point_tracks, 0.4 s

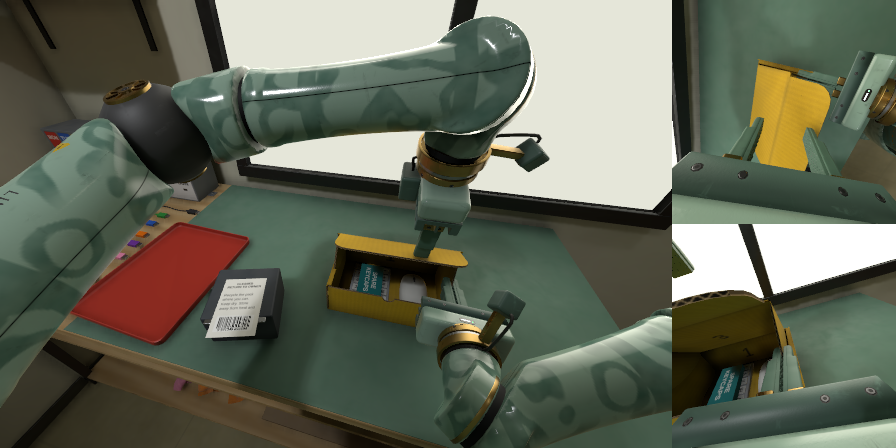R 196 108 435, 25 -39 89, 96 19 -19, 2. L 129 11 374, 7 60 79, -23 78 -58, 56. Base. Head 14 38. Camera 456, 0 -79 -62
0: (462.5, 341.4, 0.329)
1: (442.2, 284.0, 0.437)
2: (455.4, 287.0, 0.433)
10: (444.5, 167.5, 0.279)
11: (421.3, 252.2, 0.353)
12: (422.7, 211.2, 0.396)
base: (0.000, 0.000, 0.000)
head: (0.245, 0.664)

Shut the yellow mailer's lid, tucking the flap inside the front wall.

0: (462.7, 340.7, 0.328)
1: (442.7, 283.6, 0.437)
2: (454.9, 286.4, 0.433)
10: (436.6, 203.7, 0.292)
11: (415.9, 272.8, 0.373)
12: (418.4, 229.4, 0.412)
